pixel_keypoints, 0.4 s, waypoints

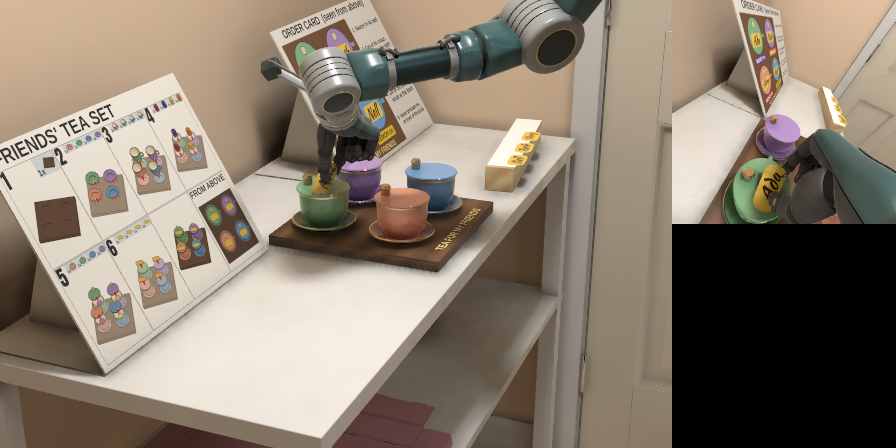R -7 -81 1694, -18 82 54, 48 -41 78, 8, tips 15 30 124, 15 63 125, 7 43 74, -10 40 66, -21 39 60. Base. Camera 1433, -2 -93 -36

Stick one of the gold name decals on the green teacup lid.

R512317504492428501501416504t500500500i499500501m500500500r500500500l500500500
